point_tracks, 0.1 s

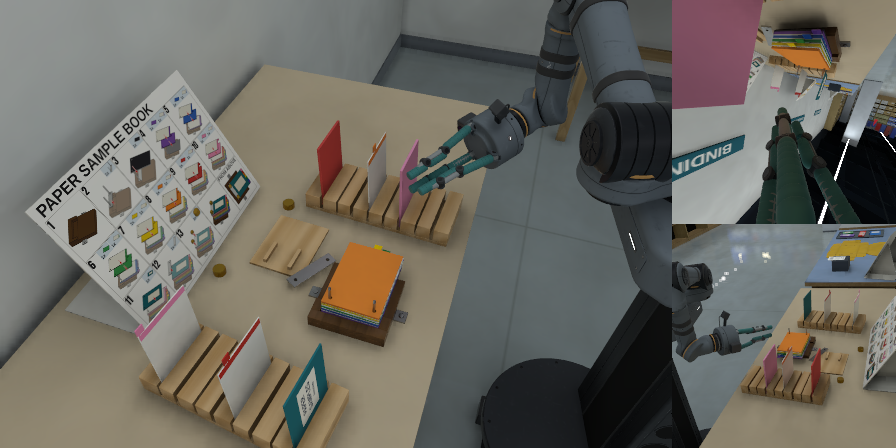R 145 -72 980, -83 50 -22, 43 85 31, 23. Base. Camera 832, 0 -70 -72
0: (471.1, 149.3, 1.007)
1: (413.1, 171.1, 0.973)
2: (422.6, 192.4, 0.986)
base: (0.000, 0.000, 0.000)

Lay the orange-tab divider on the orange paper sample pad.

0: (462.4, 121.1, 1.008)
1: (410.3, 149.0, 0.966)
2: (419.3, 169.0, 0.987)
